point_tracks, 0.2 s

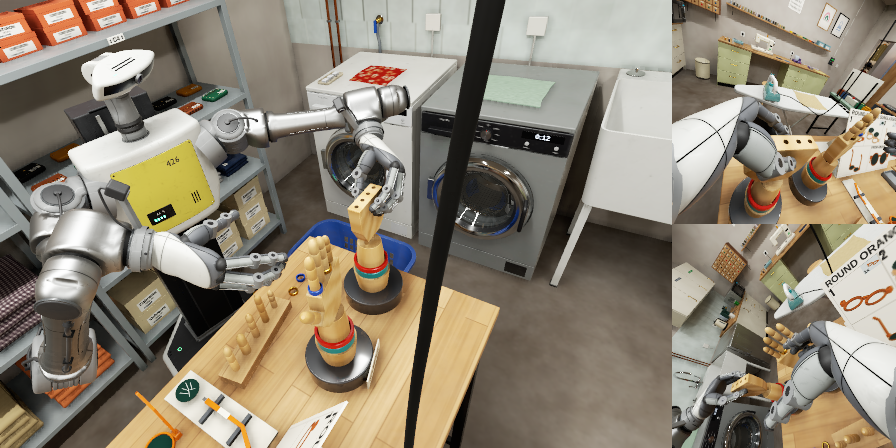R -130 20 625, 67 -31 67, 67 64 -38, 104, tips 9 -10 133, 25 112 135, 7 113 135, -11 113 131. L 61 -39 763, -37 92 -11, -83 -27 48, 21, tips 15 -31 134, 25 -69 136, 6 -69 135, -11 -69 131. Base. Camera 728, -12 -75 -65
0: (183.2, 264.5, 0.544)
1: (231.3, 211.3, 0.648)
2: (277.5, 262.0, 0.602)
3: (0.009, -0.010, 0.133)
4: (0.025, 0.112, 0.135)
5: (0.007, 0.113, 0.135)
6: (-0.011, 0.113, 0.131)
10: (388.4, 147.4, 0.777)
11: (357.3, 200.4, 0.773)
12: (375.8, 205.8, 0.753)
13: (0.015, -0.031, 0.134)
14: (0.025, -0.069, 0.136)
15: (0.006, -0.069, 0.135)
16: (-0.011, -0.069, 0.131)
base: (0.000, 0.000, 0.000)

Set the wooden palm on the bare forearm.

0: (183.4, 264.6, 0.544)
1: (231.5, 211.5, 0.648)
2: (277.7, 262.1, 0.601)
10: (388.7, 149.8, 0.780)
11: (360.7, 203.3, 0.772)
12: (372.3, 206.7, 0.759)
13: (0.018, -0.059, 0.124)
14: (0.023, -0.053, 0.130)
15: (0.007, -0.060, 0.132)
16: (-0.011, -0.064, 0.130)
